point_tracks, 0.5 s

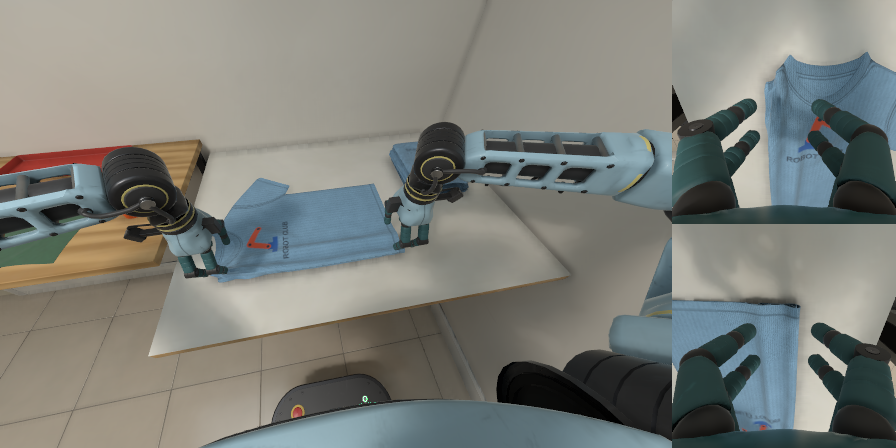R 148 16 515, -2 54 84, 18 83 -53, 51, tips 19 -34 131, 19 34 131, -19 34 131, -19 -34 131. L -255 67 472, -2 54 84, -18 -83 53, 51, tips 19 34 131, 19 -34 131, -19 -34 131, -19 34 132. Base. Camera 1277, 0 -64 -77
0: (416.0, 196.6, 0.414)
1: (394.2, 217.2, 0.534)
2: (404.5, 243.5, 0.496)
3: (0.019, -0.034, 0.131)
4: (0.019, 0.034, 0.131)
5: (-0.019, 0.034, 0.131)
6: (-0.019, -0.034, 0.131)
10: (182.8, 223.8, 0.372)
11: (215.7, 239.9, 0.491)
12: (212.1, 270.5, 0.453)
13: (0.019, 0.034, 0.131)
14: (0.019, -0.034, 0.131)
15: (-0.019, -0.034, 0.131)
16: (-0.019, 0.034, 0.132)
base: (0.000, 0.000, 0.000)

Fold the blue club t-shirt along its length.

0: (406.6, 173.4, 0.439)
1: (388.4, 201.7, 0.556)
2: (398.6, 224.5, 0.514)
10: (187.5, 196.6, 0.398)
11: (217.9, 222.2, 0.514)
12: (213.4, 248.8, 0.471)
